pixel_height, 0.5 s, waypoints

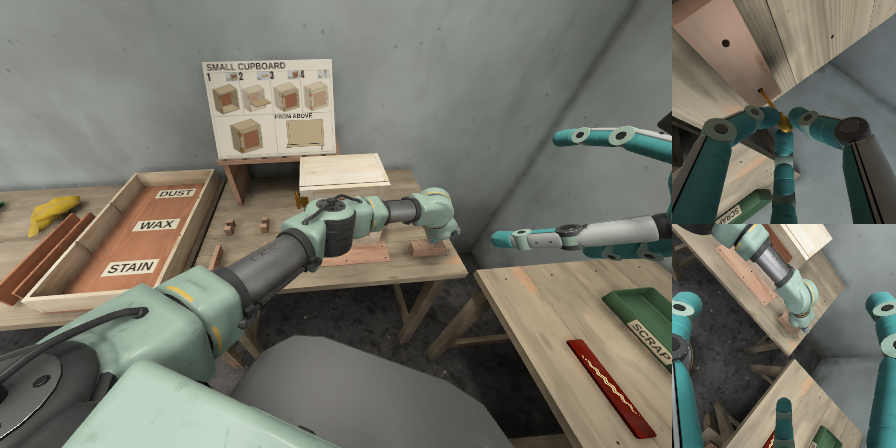R 252 181 199, -25 67 70, 89 -12 44, 142, tips 0 -82 147, 71 41 147, -71 41 147. L 339 567 514, 45 81 38, -25 -30 92, 11, tips 0 14 147, 11 -7 147, -12 -7 147. Base. Head 19 45. Camera 662, 0 71 70, 100 0 0

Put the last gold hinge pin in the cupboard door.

R559209482500500500500 L426233144499500500489t500494496i491506494m509504495 B500500499
